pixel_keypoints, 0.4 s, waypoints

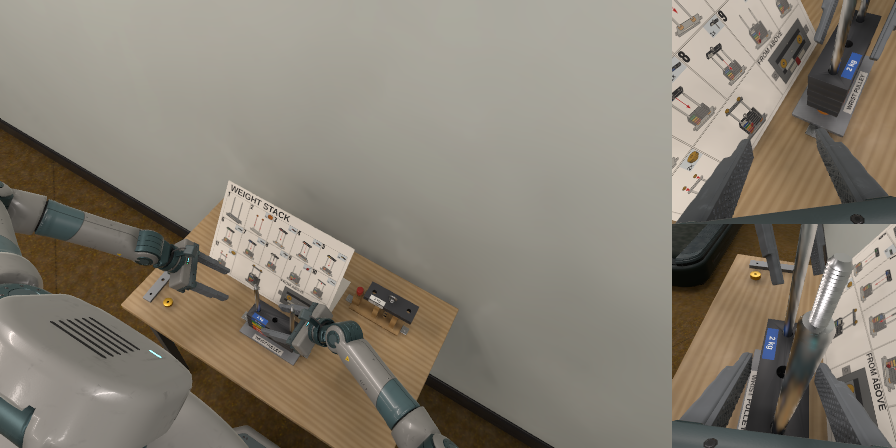R -167 263 1249, -72 -1 69, 51 -69 52, 72. L -317 168 1285, 54 43 72, 8 83 -55, 72. Base. Camera 2047, 9 -56 -83

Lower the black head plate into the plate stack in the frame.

R472655494433664495452625495 L355564500 B500500500
